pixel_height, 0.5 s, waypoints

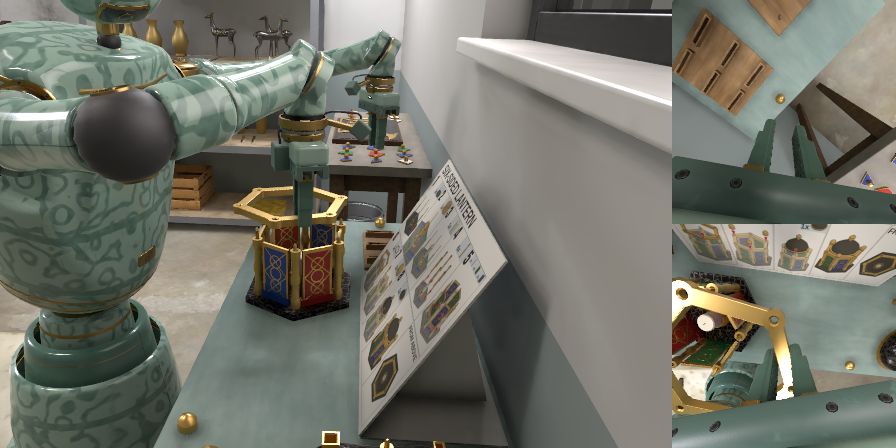R -42 294 746, 0 100 -1, 30 -1 -95, 16. L 105 294 1241, 0 100 0, -44 0 90, 21. Base. Camera 516, 1 38 93, 100 -3 0

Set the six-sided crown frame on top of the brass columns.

R316211194501484500484 L375141222500500500500 B500500500
